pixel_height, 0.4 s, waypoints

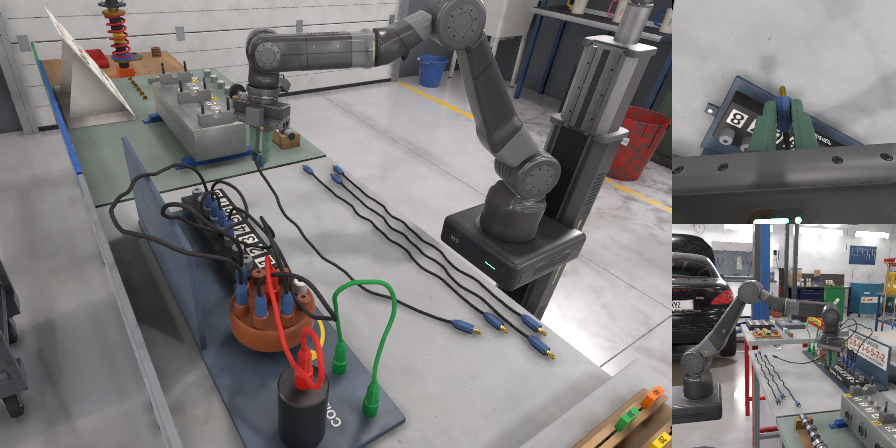R -139 456 912, -5 99 -14, 95 0 -33, 14. Base. Camera 590, 4 57 82, 100 -6 0

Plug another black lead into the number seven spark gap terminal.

R223160143459541523486 B500500500
